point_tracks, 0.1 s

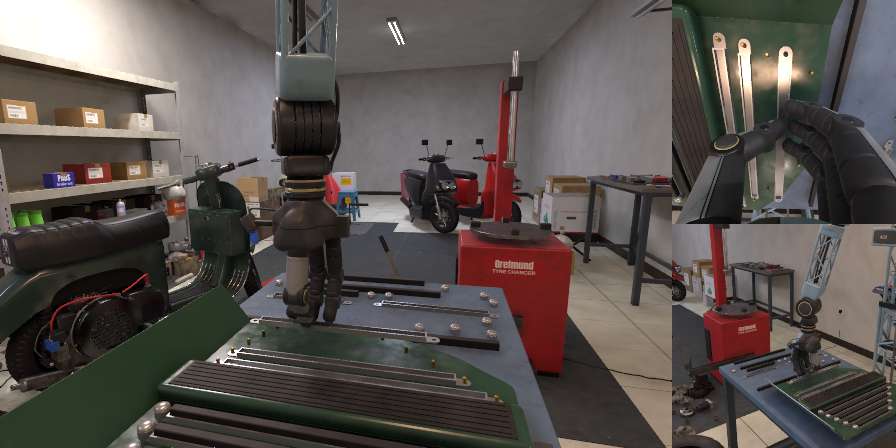R -42 135 621, 1 98 19, 27 -18 95, 1, tips 0 -10 173, 30 9 175, 0 15 178, -30 9 175. Camera 1142, -2 -98 -18
0: (305.7, 234.2, 0.599)
1: (305.5, 312.7, 0.611)
2: (309.9, 307.5, 0.631)
3: (0.000, -0.010, 0.173)
4: (0.030, 0.009, 0.175)
5: (0.000, 0.015, 0.178)
6: (-0.030, 0.009, 0.175)

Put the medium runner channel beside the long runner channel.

0: (304.4, 236.1, 0.591)
1: (304.4, 315.6, 0.603)
2: (308.8, 310.5, 0.622)
3: (0.000, 0.008, 0.163)
4: (0.030, -0.005, 0.168)
5: (0.000, 0.014, 0.179)
6: (-0.030, -0.005, 0.168)
